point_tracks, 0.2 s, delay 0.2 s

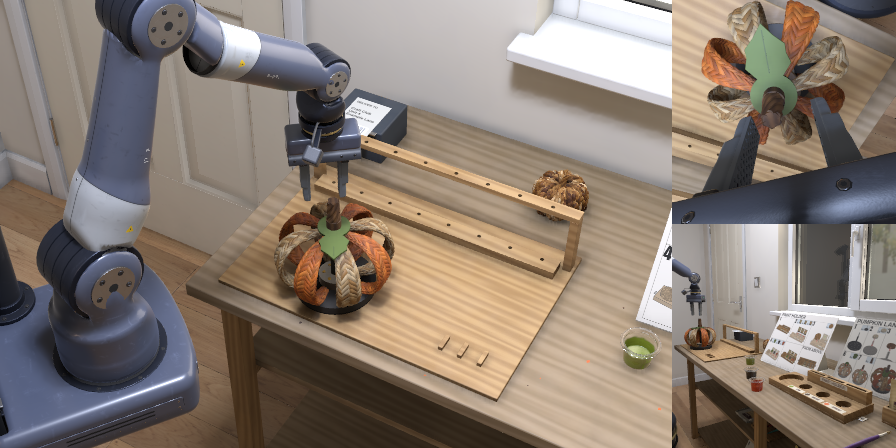R -18 -54 1735, 2 73 68, -99 11 -9, 45. Base. Camera 2115, -2 -73 -68
0: (321.3, 128.5, 1.653)
1: (343.6, 186.5, 1.738)
2: (303.0, 190.9, 1.732)
base: (0.000, 0.000, 0.000)

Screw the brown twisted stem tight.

0: (293.9, 122.5, 1.605)
1: (318.2, 182.5, 1.690)
2: (276.3, 187.0, 1.684)
